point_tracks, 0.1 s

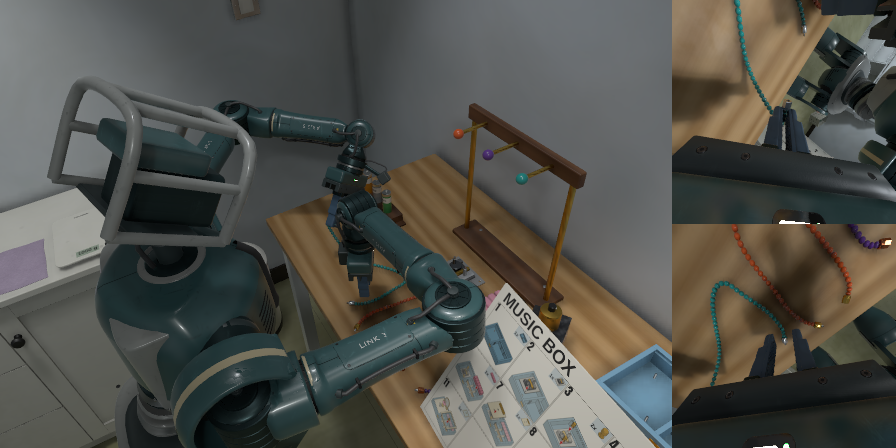R 61 131 1093, 10 75 65, -10 66 -75, 24. L -7 -6 1195, -30 94 15, -54 -4 -84, 6. Base. Camera 1690, -11 -75 -65
0: (359.6, 243.4, 1.015)
1: (364.3, 277.1, 1.110)
2: (363.1, 292.6, 1.077)
10: (347.8, 170.8, 1.176)
11: (328.9, 220.2, 1.183)
12: (335.1, 220.7, 1.206)
base: (0.000, 0.000, 0.000)

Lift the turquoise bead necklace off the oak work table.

0: (356.6, 247.8, 1.031)
1: (361.7, 281.2, 1.124)
2: (360.1, 295.4, 1.094)
10: (342.1, 160.2, 1.208)
11: (330.0, 209.5, 1.188)
12: (333.5, 211.1, 1.211)
